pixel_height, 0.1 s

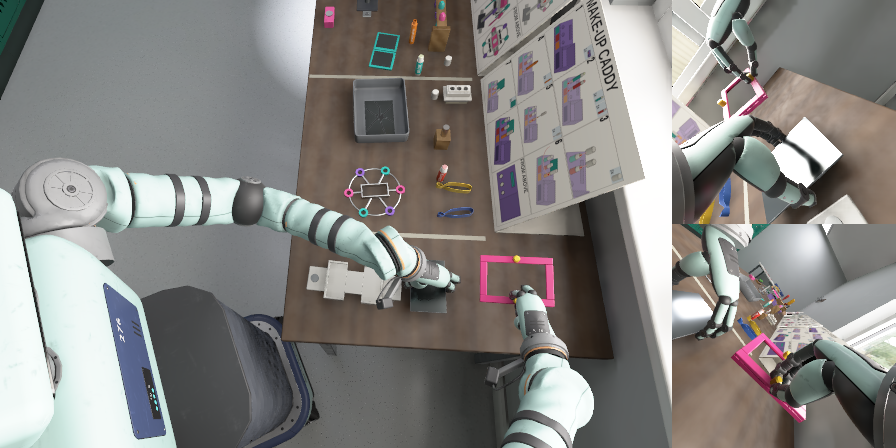R 307 749 138, 20 91 35, 1 -36 93, 1, tips 13 33 103, 22 49 107, 5 43 104. L 161 824 188, 3 100 0, -100 3 6, 70, tips 13 4 104, 18 -80 105, 4 -79 105. Base. Camera 850, -3 93 37, 100 4 0

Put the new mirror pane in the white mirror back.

R518302101500500500499t500503499i498492497m500502501 L425283041497509493484t500492501i500504501m500499500
